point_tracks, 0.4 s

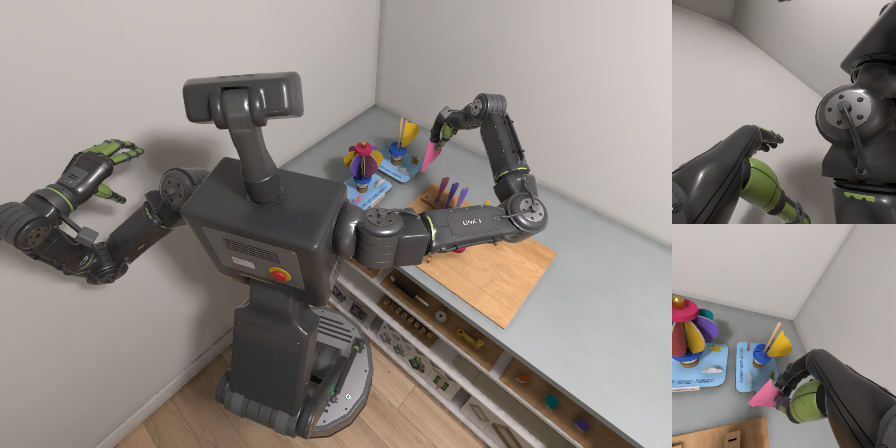R 310 -245 1041, -14 62 77, -23 -78 58, 1, tips 15 39 124, 23 55 125, 6 55 125, -10 40 63, -22 39 57. L -459 -108 749, 12 -11 99, -38 91 15, 96, tips 15 12 123, 21 -106 124, 4 -106 125, -13 -107 122, -28 -104 102. Base. Camera 879, -4 -61 -79
0: (451.6, 109.1, 0.948)
1: (437.3, 145.6, 1.035)
2: (434.6, 141.3, 1.047)
3: (0.015, 0.039, 0.124)
4: (0.023, 0.055, 0.125)
5: (0.006, 0.055, 0.125)
6: (-0.010, 0.040, 0.063)
7: (-0.022, 0.039, 0.057)
10: (80.8, 172.3, 0.631)
11: (120.1, 198.5, 0.758)
12: (135.2, 149.5, 0.741)
13: (0.015, 0.012, 0.123)
14: (0.021, -0.106, 0.124)
15: (0.004, -0.106, 0.125)
16: (-0.013, -0.107, 0.122)
17: (-0.028, -0.104, 0.102)
base: (0.000, 0.000, 0.000)

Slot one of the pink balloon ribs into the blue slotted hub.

0: (448.7, 104.3, 0.949)
1: (433.9, 139.8, 1.040)
2: (433.2, 135.5, 1.052)
3: (0.016, 0.041, 0.124)
4: (0.023, 0.053, 0.125)
5: (0.006, 0.053, 0.125)
6: (-0.010, 0.041, 0.063)
7: (-0.021, 0.039, 0.058)
10: (80.7, 172.3, 0.631)
11: (120.1, 198.5, 0.758)
12: (135.2, 149.5, 0.741)
